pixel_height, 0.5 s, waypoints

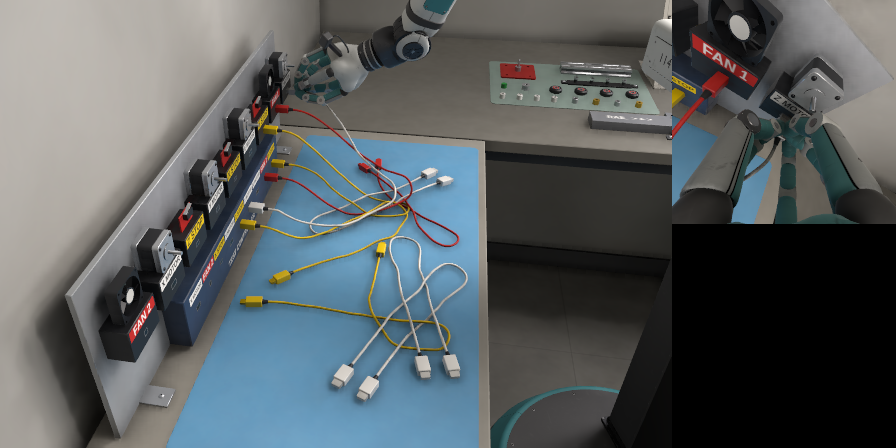R -78 539 1225, -87 46 17, 32 26 91, 7, tips 0 -9 142, 7 -2 141, 6 9 142, -3 15 145, -11 -12 144. Camera 688, -1 59 81, 100 1 0

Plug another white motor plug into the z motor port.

R297085148501500506531t500528474i465511461m477467456r522459451l538526453
